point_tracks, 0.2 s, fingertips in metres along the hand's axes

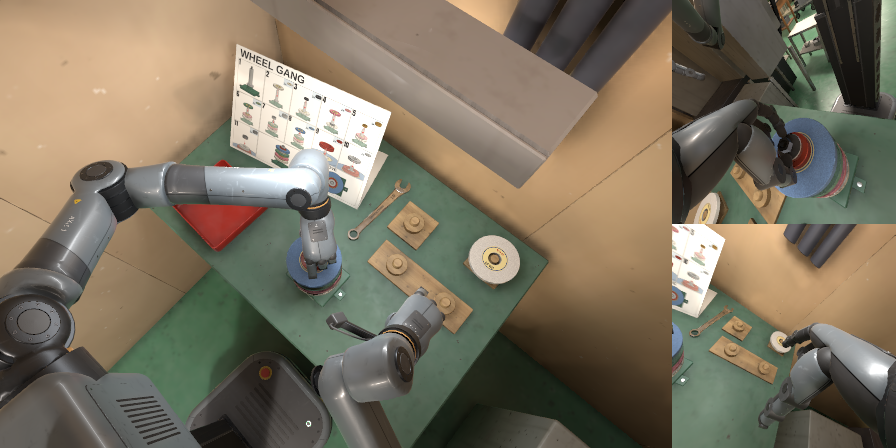R 125 171 750, 2 33 94, 72 -66 21, 71, tips 17 -13 122, 29 105 124, 6 44 75, -13 40 66. L -45 69 918, 2 33 94, -19 -92 33, 14, tips 18 -25 108, 26 -68 109, 6 -44 75, -13 -40 66. Base. Camera 1076, -2 -34 -94
0: (415.7, 309.5, 0.637)
1: (387.2, 336.8, 0.740)
2: (422.2, 300.9, 0.760)
3 thumb: (0.017, -0.013, 0.122)
4 index: (0.029, 0.105, 0.124)
5 middle: (0.006, 0.044, 0.075)
6 ring: (-0.013, 0.040, 0.066)
10: (310.7, 238.4, 0.805)
11: (313.3, 247.3, 0.924)
12: (316.0, 262.2, 0.913)
13 thumb: (0.018, -0.025, 0.108)
14 index: (0.026, -0.068, 0.109)
15 middle: (0.006, -0.044, 0.075)
16 ring: (-0.013, -0.040, 0.066)
base: (0.000, 0.000, 0.000)

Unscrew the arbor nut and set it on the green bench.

0: (414.7, 309.6, 0.636)
1: (386.4, 336.9, 0.739)
2: (421.4, 301.0, 0.759)
4 index: (0.029, 0.105, 0.123)
10: (310.1, 238.5, 0.805)
11: (312.6, 247.5, 0.924)
12: (315.3, 262.4, 0.912)
14 index: (0.026, -0.068, 0.110)
15 middle: (0.006, -0.043, 0.075)
